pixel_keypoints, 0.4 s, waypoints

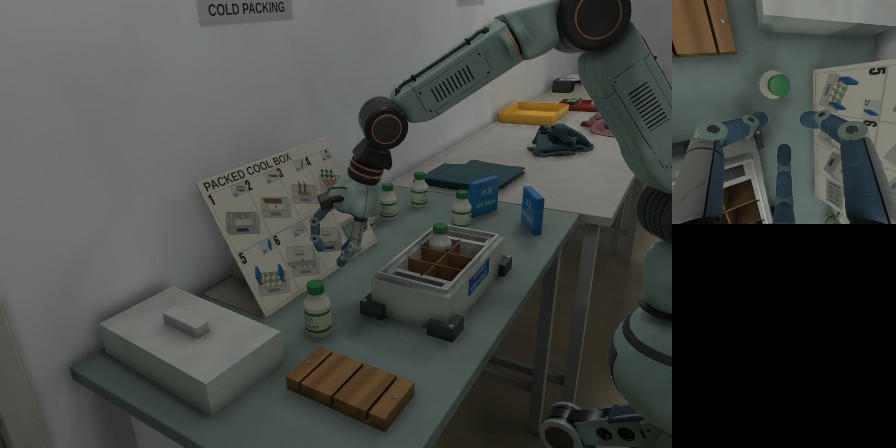R 1 48 969, -30 86 41, -32 -50 80, 43, tips 0 -30 147, 26 15 146, -26 15 146. Base. Camera 566, -6 -92 -38

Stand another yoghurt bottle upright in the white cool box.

R499476480485578476472547480t500499500i500500500m500500500
